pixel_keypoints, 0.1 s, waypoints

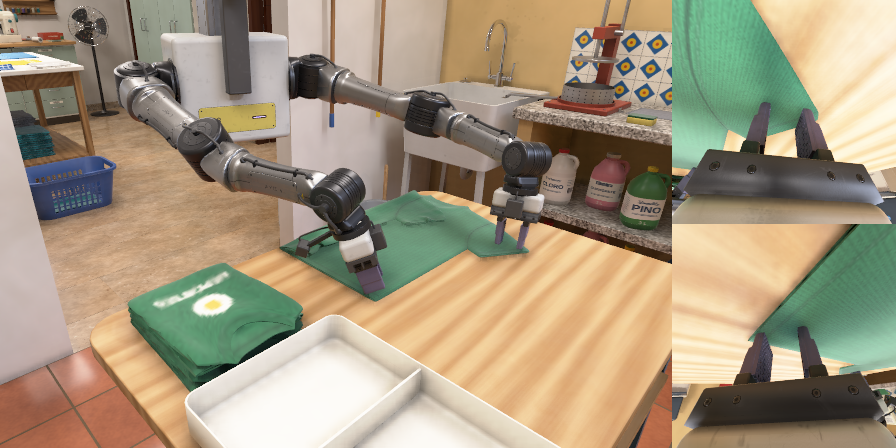R 66 99 889, 36 85 39, 0 -42 91, 34. L 373 33 1047, -10 96 27, 87 21 -44, 34. Base. Camera 482, 1 -91 -42

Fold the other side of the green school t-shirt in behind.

R512498502 L683442499685527500659518500 B500500500
